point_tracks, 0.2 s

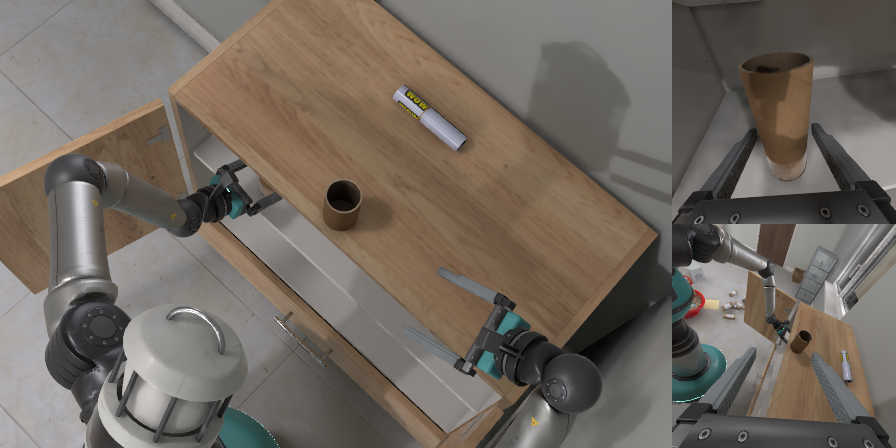R 127 108 1167, -66 -35 67, 52 -85 7, 80. L -118 -102 1689, 69 -40 60, 63 74 -24, 80. Camera 2166, 6 -34 -94
0: (498.4, 342.1, 1.087)
1: (409.9, 334.9, 1.163)
2: (447.7, 271.5, 1.170)
10: (227.8, 194.3, 1.618)
11: (290.6, 189.2, 1.677)
12: (259.3, 152.6, 1.701)

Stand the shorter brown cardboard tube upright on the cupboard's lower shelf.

10: (227.7, 194.4, 1.617)
11: (290.5, 189.4, 1.677)
12: (259.0, 152.6, 1.701)
